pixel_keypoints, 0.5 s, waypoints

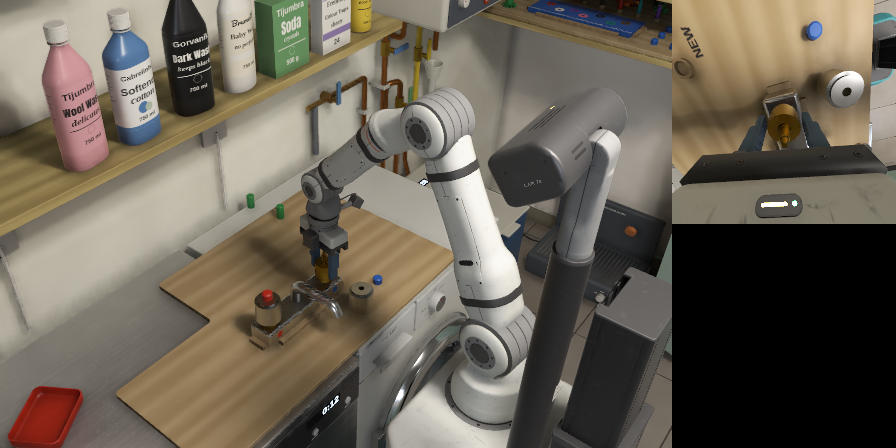R -26 95 1627, 1 80 60, 64 46 -62, 50. Base. Camera 1147, 0 -80 -61

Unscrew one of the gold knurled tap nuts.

R486498500479556495496569506 B500500500
